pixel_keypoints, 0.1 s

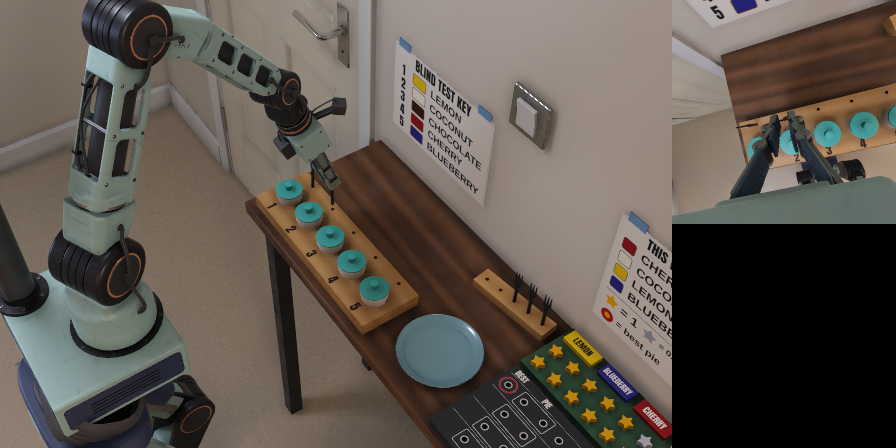R -15 -92 1726, 31 48 82, 54 62 -57, 15. Base. Camera 2164, -2 -67 -74

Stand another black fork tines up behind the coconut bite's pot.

R470376501486422500495435502
